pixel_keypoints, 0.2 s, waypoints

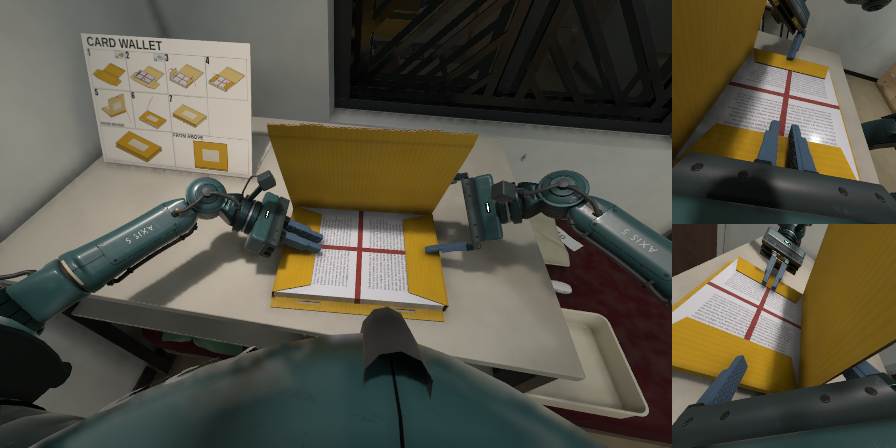R 175 -12 555, -85 16 51, -17 -99 3, 108. L -41 36 560, 87 38 33, -9 76 -65, 15. Base. Head 9 49. Camera 487, 0 -65 -76

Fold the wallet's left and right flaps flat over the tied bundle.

R655480517593547519580447517 L418494511474538515476520508 B500500500
